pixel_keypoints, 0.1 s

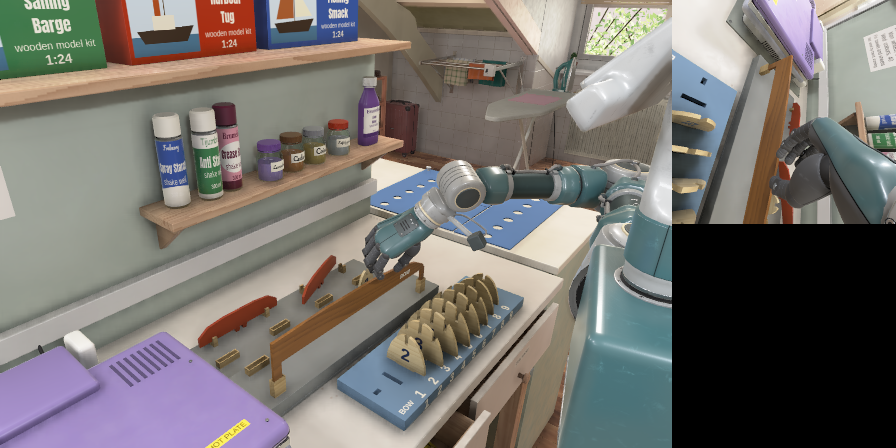R 105 90 984, -13 63 77, -92 22 -34, 24, tips 15 27 124, 21 66 125, 4 66 126, -13 67 121, -28 69 109. Base. Camera 686, 0 -91 -42

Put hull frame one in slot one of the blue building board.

R556504518559555516536562521t500500500i500500500m500500499r500500500l500500500 B500500500
